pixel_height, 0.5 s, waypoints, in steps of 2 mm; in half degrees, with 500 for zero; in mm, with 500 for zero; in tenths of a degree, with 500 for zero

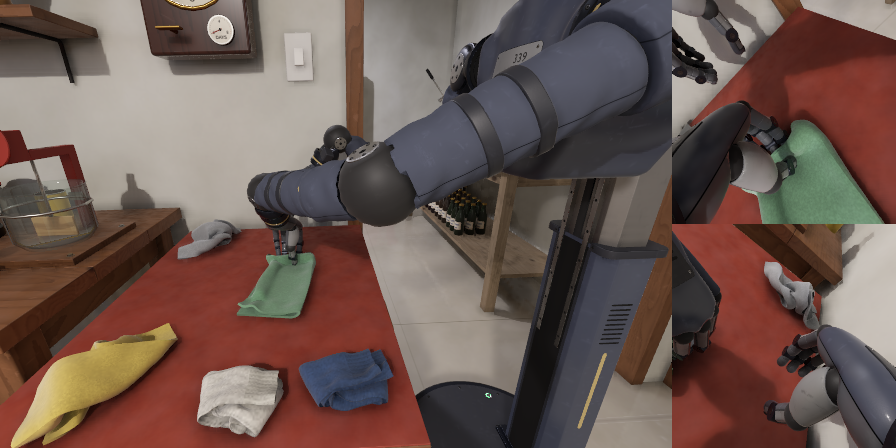R -103 267 823, 0 100 0, -100 0 7, 44, tips 15 17 125, 21 76 126, 4 76 126, -13 77 122, -28 78 109. L -112 343 678, 0 100 -3, -12 -3 -99, 4, tips 17 -41 122, 21 -61 125, 4 -60 125, -13 -57 122, -27 -57 110. Base. Camera 1161, -1 35 94, 100 3 0

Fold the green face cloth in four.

R301211446500500500501t500500500i500500500m500500500r500500500l500500500 L291247426511500499496t500489496i499512496m500505498r500502500l500500500 B500500500
